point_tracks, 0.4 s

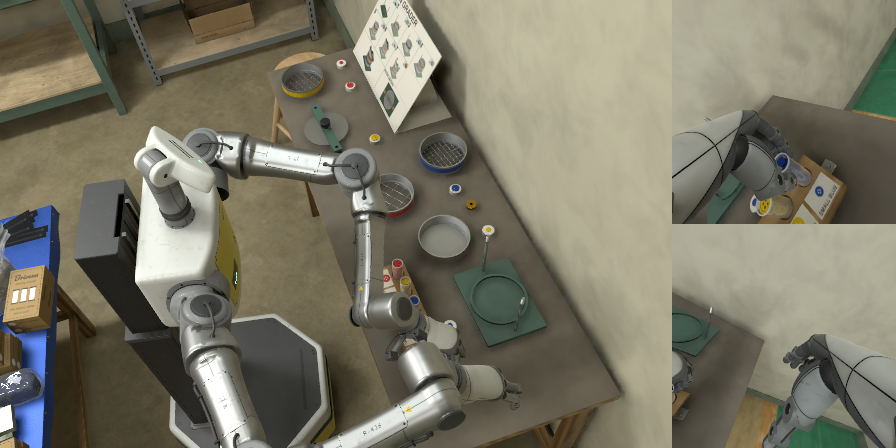R 276 336 1321, 10 57 81, 99 -14 -2, 104, tips 9 -10 133, 25 112 135, 7 113 135, -11 113 131. L 245 318 1586, 11 57 82, -99 -5 16, 20, tips 15 -31 134, 25 -68 136, 7 -68 135, -11 -47 60. Base. Camera 1597, -10 -57 -81
0: (481.8, 371.2, 1.223)
1: (445.5, 399.9, 1.322)
2: (508.8, 391.4, 1.319)
3: (0.009, -0.010, 0.133)
4: (0.025, 0.112, 0.135)
5: (0.007, 0.113, 0.135)
6: (-0.011, 0.113, 0.131)
10: (440.8, 337.3, 1.488)
11: (431.0, 358.7, 1.589)
12: (448.6, 360.0, 1.583)
13: (0.015, -0.031, 0.134)
14: (0.025, -0.068, 0.136)
15: (0.007, -0.068, 0.135)
16: (-0.011, -0.047, 0.060)
base: (0.000, 0.000, 0.000)

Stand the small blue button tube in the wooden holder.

0: (481.8, 371.0, 1.223)
1: (445.5, 399.8, 1.322)
2: (508.8, 391.2, 1.319)
10: (440.4, 341.3, 1.506)
11: (434.1, 362.5, 1.606)
12: (444.8, 363.4, 1.602)
13: (0.015, -0.044, 0.131)
14: (0.024, -0.062, 0.134)
15: (0.007, -0.061, 0.131)
16: (-0.011, -0.046, 0.061)
